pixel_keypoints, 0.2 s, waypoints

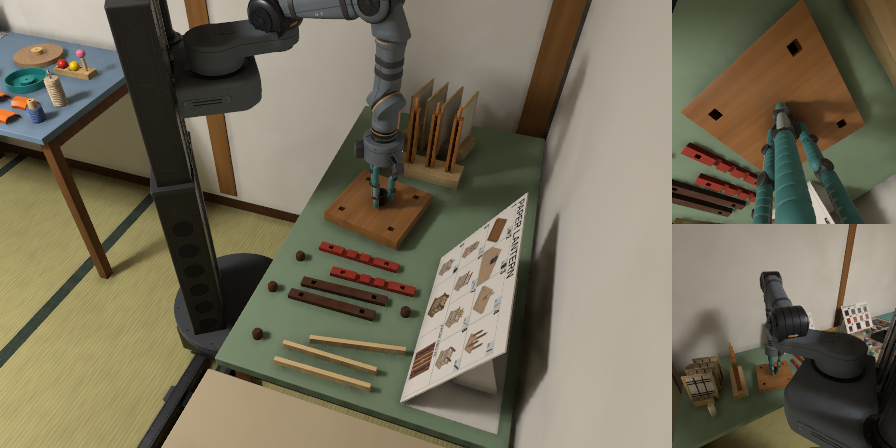R 120 -74 1451, 1 72 70, 45 -62 64, 38. Base. Camera 999, 0 -73 -69

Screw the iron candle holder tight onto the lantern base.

R545406500539467502546450498 B500500500
